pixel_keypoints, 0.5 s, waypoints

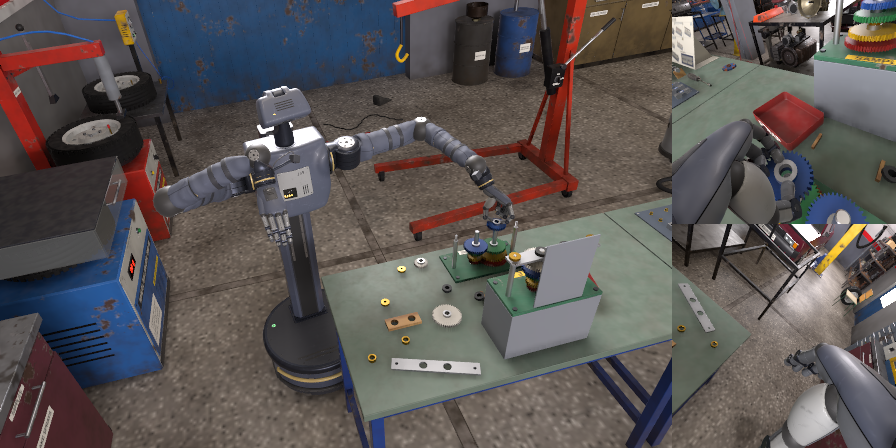R -155 15 1374, 9 79 60, 33 54 -77, 96, tips 15 -12 123, 21 106 124, 4 106 125, -13 107 122, -28 104 102. L 571 0 1676, -9 97 22, -92 -17 36, 12, tips 18 -27 107, 17 -65 108, 6 -45 62, -11 -43 56, -22 -42 50. Base. Camera 1230, -9 -80 -60

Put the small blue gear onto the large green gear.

R439455500 L664452505655501502661503505t501489495i502513494m500500500r501500500l500500500 B500500500
